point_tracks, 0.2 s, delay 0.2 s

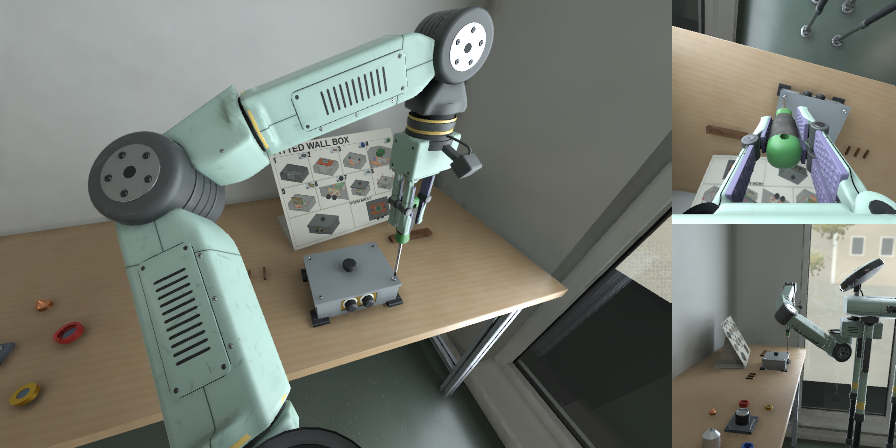R 131 -13 428, 0 79 61, -87 30 -39, 30. Base. Head -16 37. Camera 491, 0 -79 -61
0: (422.5, 150.9, 0.355)
1: (417.9, 212.0, 0.438)
2: (396.9, 220.0, 0.418)
base: (0.000, 0.000, 0.000)
head: (-0.272, 0.652)

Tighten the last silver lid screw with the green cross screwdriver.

0: (423.9, 149.7, 0.355)
1: (407.7, 211.8, 0.436)
2: (409.3, 218.2, 0.420)
head: (-0.271, 0.652)
